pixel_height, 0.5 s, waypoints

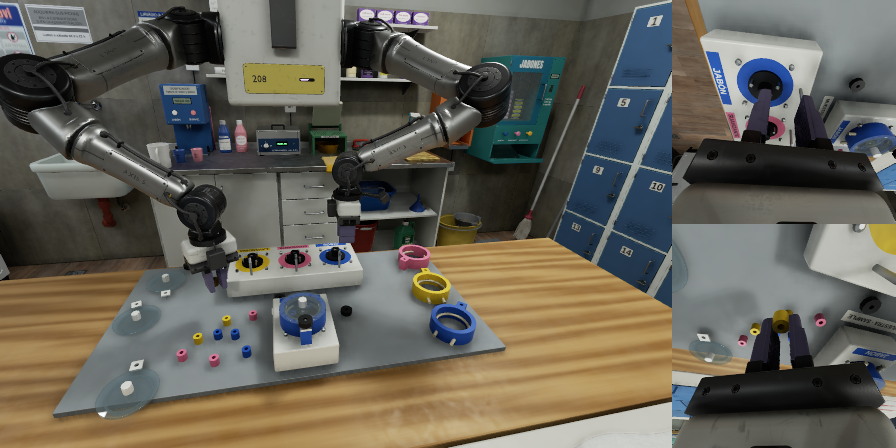R -251 400 557, 0 100 -1, 80 0 61, 15. L 33 362 717, 0 100 0, 11 0 -99, 30. Base. Camera 504, 1 42 91, 100 -2 0

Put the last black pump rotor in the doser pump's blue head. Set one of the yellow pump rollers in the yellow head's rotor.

R247243148501472500485 L390250128500522500500 B500500500
